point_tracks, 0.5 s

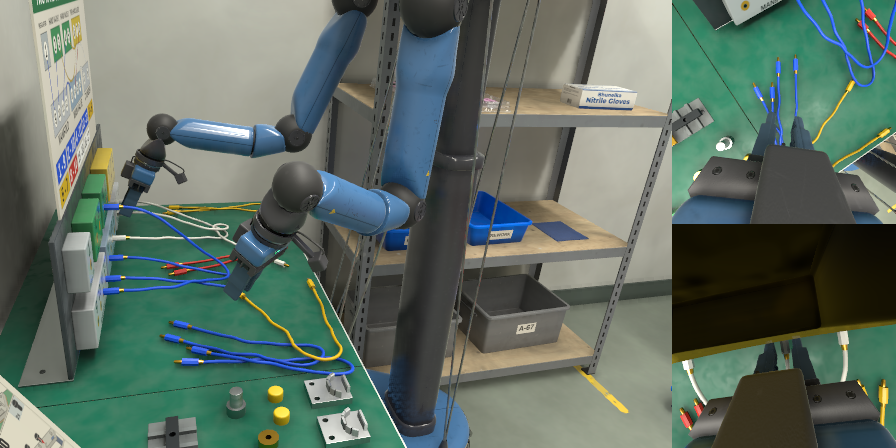R -523 -38 1376, -48 85 23, -28 -39 88, 24. L -162 104 923, -47 71 52, 43 -33 84, 24. Base. Camera 613, 7 -92 -39
0: (144.9, 165.8, 1.348)
1: (125.2, 211.0, 1.356)
2: (126.1, 204.4, 1.395)
10: (267.7, 234.8, 0.860)
11: (245.8, 279.3, 0.942)
12: (230.5, 290.5, 0.904)
base: (0.000, 0.000, 0.000)

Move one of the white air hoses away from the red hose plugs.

0: (157.0, 154.7, 1.347)
1: (137.4, 200.1, 1.355)
2: (137.8, 193.9, 1.394)
10: (269.7, 225.2, 0.902)
11: (250.3, 270.0, 0.983)
12: (235.6, 280.1, 0.946)
